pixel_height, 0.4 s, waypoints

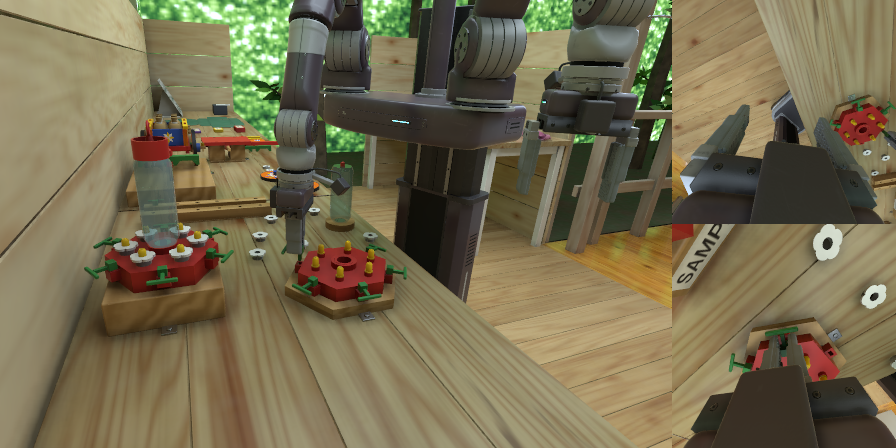R -67 327 713, 0 100 0, 16 0 99, 13. L 313 139 518, 0 100 -1, -98 0 21, 94. Base. Camera 405, 1 37 93, 100 -4 0

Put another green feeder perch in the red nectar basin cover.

R294250067500500500487 L564187266 B500500500
